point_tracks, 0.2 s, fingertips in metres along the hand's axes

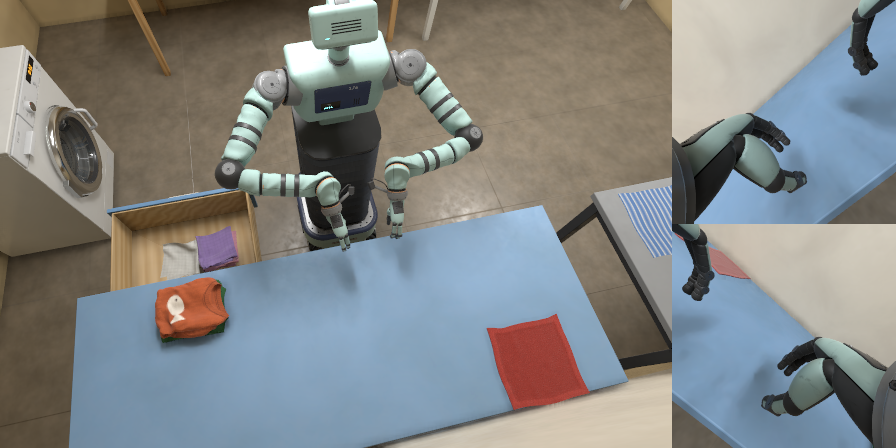R 28 53 1330, 15 52 84, 22 81 -54, 39, tips 12 13 105, 18 65 106, 4 66 105. L 184 17 1348, -9 57 82, -22 -81 54, 40, tips 13 -13 104, 18 -66 105, 3 -66 105. Base. Camera 2147, 0 -43 -90
0: (338.2, 219.8, 1.229)
1: (341.4, 231.5, 1.346)
2: (345.5, 246.5, 1.314)
3 thumb: (0.012, 0.013, 0.105)
4 index: (0.018, 0.065, 0.106)
5 middle: (0.004, 0.066, 0.105)
10: (397.8, 206.2, 1.250)
11: (387.5, 220.7, 1.364)
12: (392.8, 235.4, 1.331)
13 thumb: (0.013, -0.013, 0.104)
14 index: (0.018, -0.066, 0.105)
15 middle: (0.003, -0.066, 0.105)
base: (0.000, 0.000, 0.000)

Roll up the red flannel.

0: (338.4, 219.8, 1.229)
1: (341.5, 231.5, 1.346)
2: (345.6, 246.5, 1.314)
4 index: (0.018, 0.066, 0.106)
5 middle: (0.004, 0.065, 0.105)
10: (398.0, 206.2, 1.250)
11: (387.5, 220.6, 1.364)
12: (392.9, 235.4, 1.331)
13 thumb: (0.012, -0.013, 0.104)
base: (0.025, 0.047, 0.002)
